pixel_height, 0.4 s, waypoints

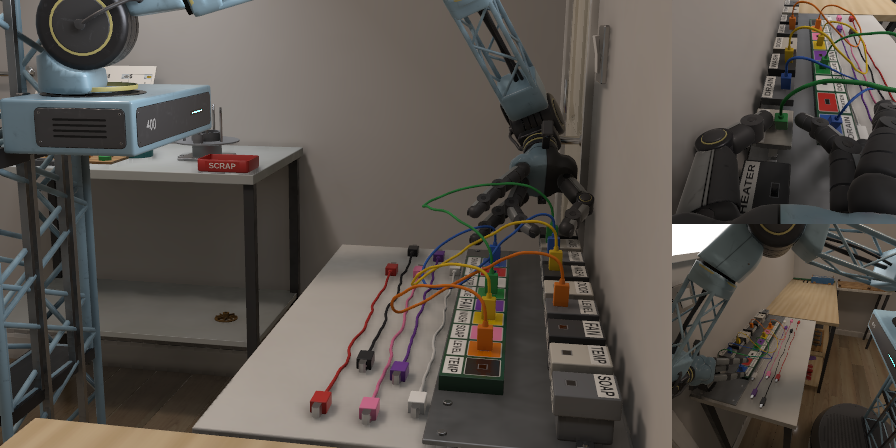R 343 312 1357, -9 52 -85, -99 6 14, 28, tips 0 -27 175, 30 118 163, 0 25 178, -30 115 164. Base. Camera 394, 0 22 97, 100 0 0

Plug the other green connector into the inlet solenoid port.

R550185141500501500509t500491501i500507494m500500500r500509494 B500500500
